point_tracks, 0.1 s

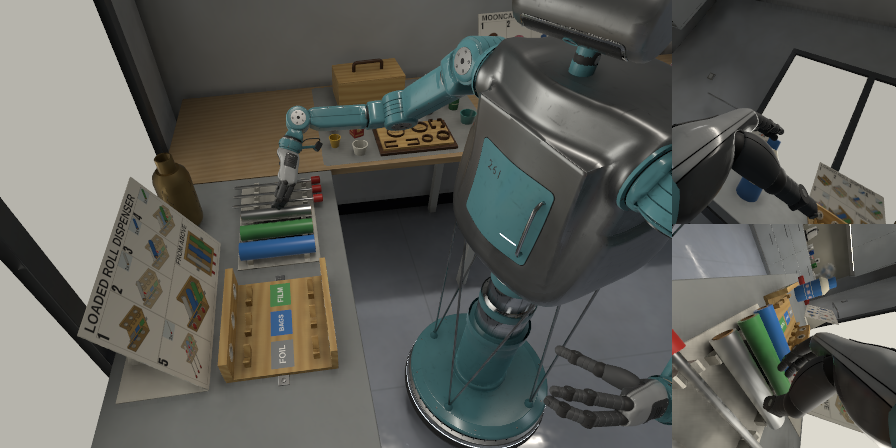R -163 -70 1199, -44 73 52, 12 62 -77, 42, tips 15 18 125, 21 75 126, 4 75 125. L 322 213 614, -86 -29 43, 50 -26 83, 96, tips 15 12 123, 21 -106 124, 4 -106 125. Base. Camera 1660, -4 -70 -71
0: (293.4, 163.3, 1.137)
1: (276.6, 191.6, 1.223)
2: (277.0, 204.4, 1.175)
3: (0.015, 0.018, 0.125)
4: (0.021, 0.075, 0.126)
5: (0.004, 0.075, 0.125)
10: (658.8, 411.4, 0.563)
11: (562.3, 351.2, 0.662)
12: (557.2, 395.5, 0.566)
13: (0.015, 0.012, 0.123)
14: (0.021, -0.106, 0.124)
15: (0.004, -0.106, 0.125)
base: (0.000, 0.000, 0.000)

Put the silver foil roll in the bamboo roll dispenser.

0: (292.0, 172.3, 1.155)
1: (275.6, 199.6, 1.242)
2: (275.9, 212.3, 1.195)
3: (0.015, 0.020, 0.125)
4: (0.021, 0.073, 0.126)
5: (0.004, 0.074, 0.125)
10: (658.6, 411.5, 0.563)
11: (562.2, 351.3, 0.662)
12: (556.9, 395.6, 0.566)
